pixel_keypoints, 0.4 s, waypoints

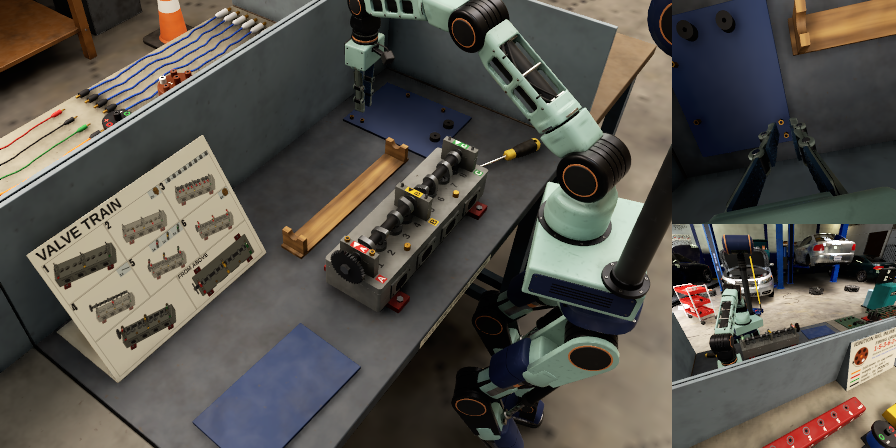R 72 -324 1786, 1 71 70, -55 59 -59, 21. Base. Camera 1140, 0 -70 -72

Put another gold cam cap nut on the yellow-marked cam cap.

R527268517529320517522331517 B500500500
